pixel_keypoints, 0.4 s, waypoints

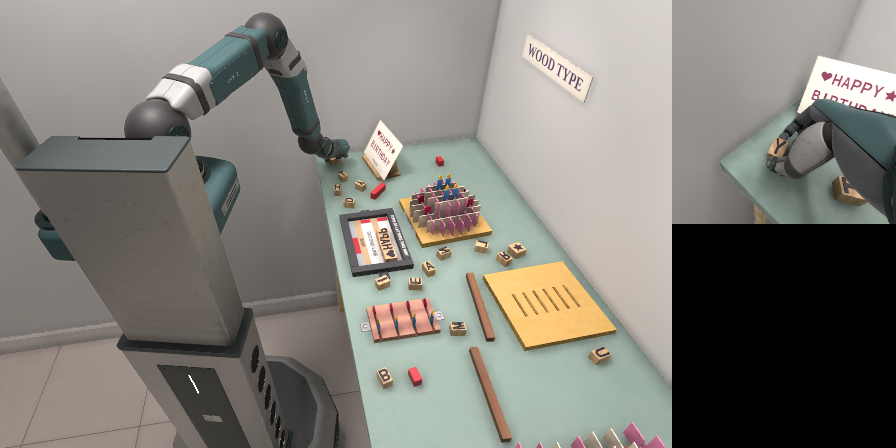R -6 -229 1478, -14 31 94, 91 -33 25, 17, tips 15 24 124, 16 69 125, 6 43 74. Base. Camera 824, -5 -75 -66

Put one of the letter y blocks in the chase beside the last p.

R503370504495402502500399500t500511498i501488498m500500495 B500500500
